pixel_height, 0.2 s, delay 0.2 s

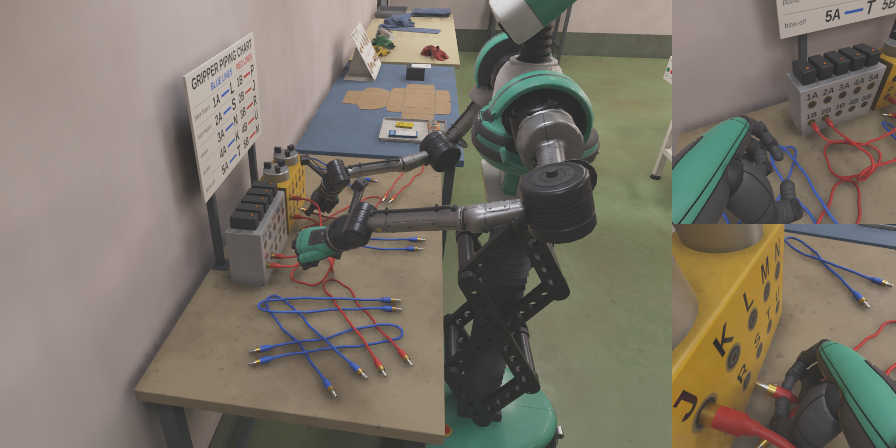R -88 782 1319, -52 85 -7, 22 21 95, 1, tips 18 35 106, 19 56 108, 6 45 63, -10 43 56, -22 42 51. L -38 638 900, 9 87 49, 98 1 -20, 13, tips 18 -27 106, 17 -67 108, 6 -43 74, -10 -40 66, -22 -39 59. Base. Camera 818, 0 53 85, 100 0 0

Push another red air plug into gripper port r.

R307214035500500500499t501510495i502489494m500501499r499501499l500501499 L319255180500500500501t500500500i500500500m500500500r500500500l500500500 B500500500
